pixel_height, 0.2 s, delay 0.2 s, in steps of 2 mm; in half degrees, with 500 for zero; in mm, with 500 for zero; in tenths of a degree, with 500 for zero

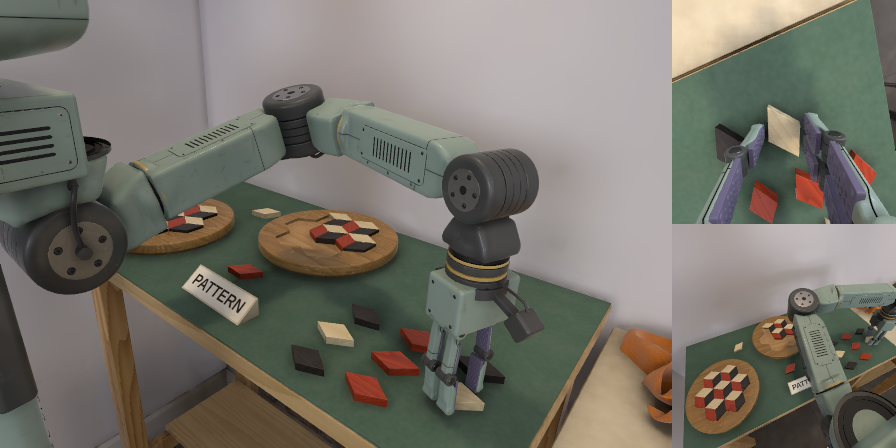R 155 385 444, 0 100 0, -88 0 -47, 42. Base. Camera 1270, 1 38 92, 100 -3 0

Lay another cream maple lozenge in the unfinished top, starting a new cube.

R457382443500500500483 B500500500
